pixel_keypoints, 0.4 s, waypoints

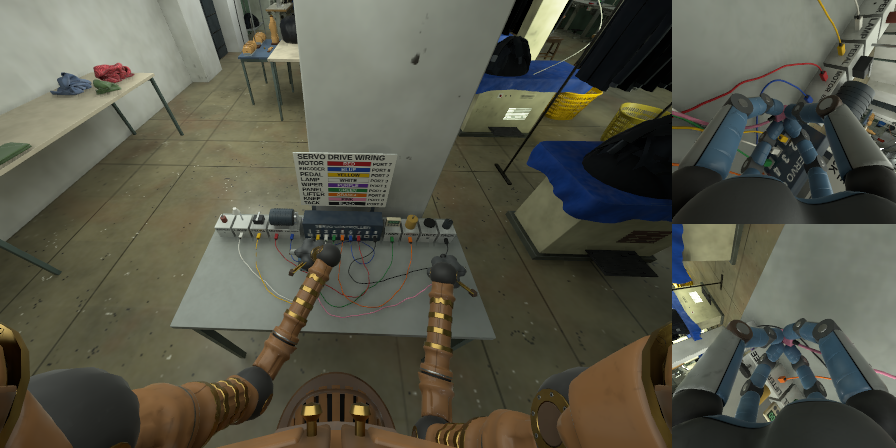R 471 196 973, 46 13 88, -88 16 44, 12, tips 0 -14 174, 17 -5 176, -5 17 176, -12 0 173. L -150 133 1018, -45 10 89, -89 -19 -42, 12, tips 0 15 174, 19 4 176, -4 -17 175, -11 0 172. Base. Head 0 50. Camera 973, 0 -64 -77

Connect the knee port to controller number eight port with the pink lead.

R609554530606546541602548532t500500500i492505496m505491495r501500500 L502539522494532533497535524t500499500i492496496m504508496r502500499 B500500500
